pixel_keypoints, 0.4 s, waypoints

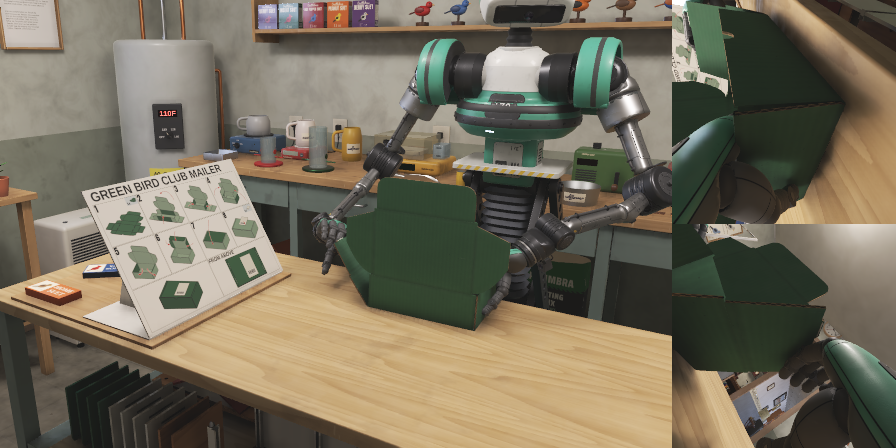R -7 81 1347, -19 67 -72, 42 -61 -67, 63, tips 15 8 125, 21 86 126, 4 86 125, -12 86 122, -28 88 109. L 291 171 1195, -36 83 -42, 87 14 -46, 6, tips 14 -37 123, 21 -58 124, 4 -57 126, -12 -59 121, -27 -59 109. Base. Camera 522, 0 -96 -28

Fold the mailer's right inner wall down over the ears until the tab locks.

R512485480502556477520523480t500500500i500500500m500500500r500500500l500500500 L657553501648630500638627498t500492497i500501500m500506498r500500500l500501499 B500500500
